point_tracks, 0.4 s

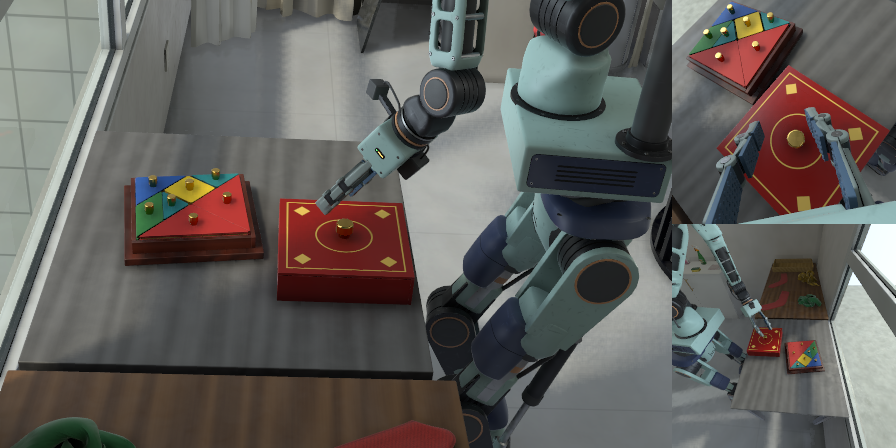R 9 -49 1513, -53 46 72, 58 -42 70, 58. Camera 943, 7 -83 -56
0: (384.6, 151.6, 1.428)
1: (326.1, 201.7, 1.486)
2: (355.2, 181.5, 1.541)

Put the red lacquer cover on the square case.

0: (406.2, 164.9, 1.410)
1: (347.3, 211.8, 1.476)
2: (380.6, 193.4, 1.526)
